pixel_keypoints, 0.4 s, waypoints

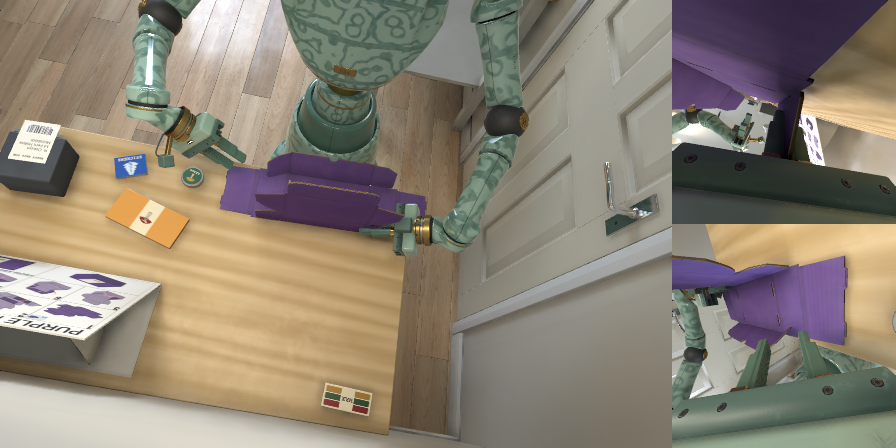R -227 -142 957, 64 43 64, -76 23 60, 36. L 68 12 1001, -94 -2 33, -12 95 -30, 3. Base. Camera 948, 13 -38 -92

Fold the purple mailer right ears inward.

R375333522420374546402399511 L578523490526523493527514492 B500500500
